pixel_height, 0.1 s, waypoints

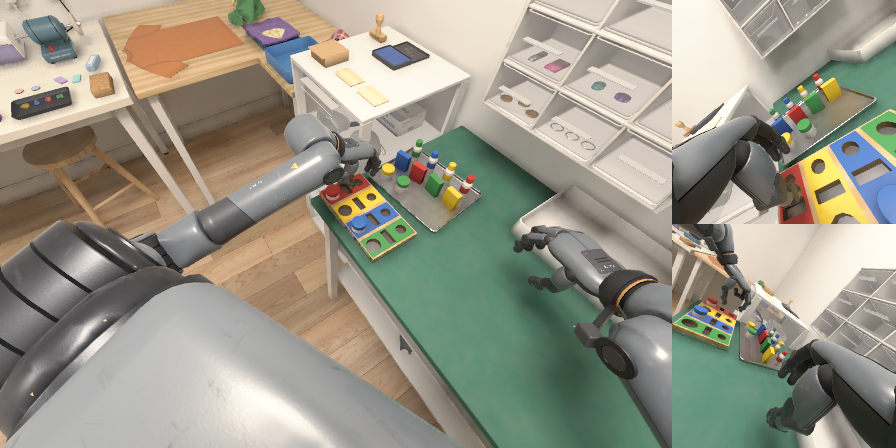R 355 474 233, -5 95 31, -13 -32 94, 44, tips 17 17 124, 26 77 125, 6 77 125, -15 77 121. L 63 531 501, 13 99 9, -77 16 -62, 44, tips 17 -16 124, 26 -77 125, 6 -77 125, -13 -40 66. Base. Camera 610, 0 83 56, 100 0 0

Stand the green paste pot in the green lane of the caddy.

R529262135500501500500t500500500i500498500m500500500r500498500 L374173080500504501499t500500500i500500500m500500500r500500500 B500500500
